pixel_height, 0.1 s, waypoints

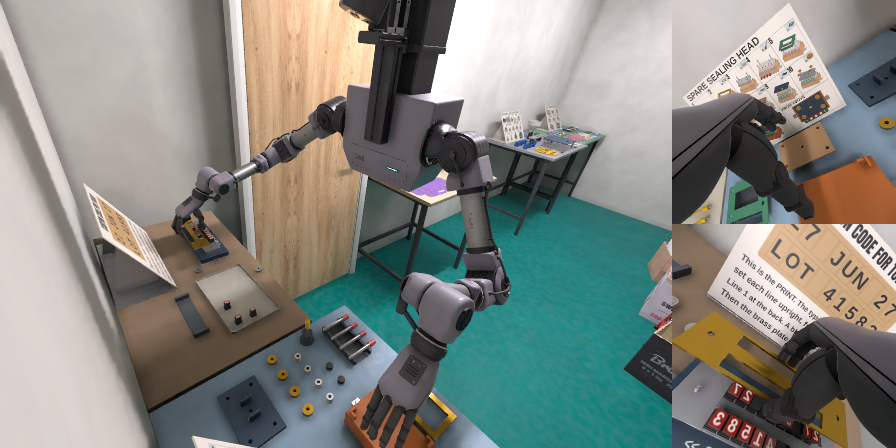R -512 705 1059, 0 100 0, -77 0 -63, 54, tips 15 11 124, 23 80 125, 5 80 125, -12 42 56, -28 39 52. L 148 597 345, 0 100 0, 69 0 72, 96, tips 15 12 123, 26 -105 124, 5 -106 125, -16 -106 122, -40 -102 103. Base. Camera 795, 4 51 86, 100 -8 0

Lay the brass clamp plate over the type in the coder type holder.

R190228084499503501485t501521497i499489499m500490498r500499500l500499501 L388405198500500500500 B500500500
